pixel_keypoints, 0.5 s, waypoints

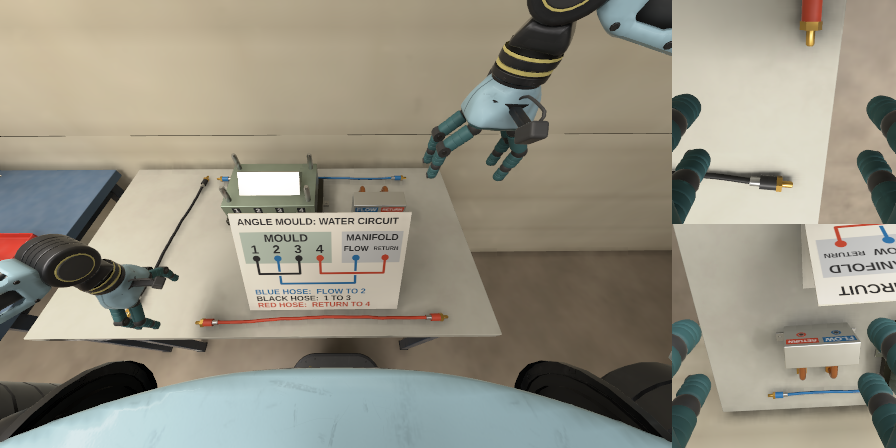R 215 -100 380, 0 56 83, -100 -4 3, 93, tips 19 -54 131, 19 55 132, -19 55 132, -19 -55 132. L -420 178 528, 0 56 83, 1 83 -56, 92, tips 19 54 131, 19 -54 131, -19 -55 131, -19 55 131. Base. Head 0 56. Camera 1528, 0 -56 -83

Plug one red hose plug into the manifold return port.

R687380545662478516618458551t500522500i500480500m500480500r500520500 L299595511330644530342596489t500479500i500520500m500520500r500480500 E500499
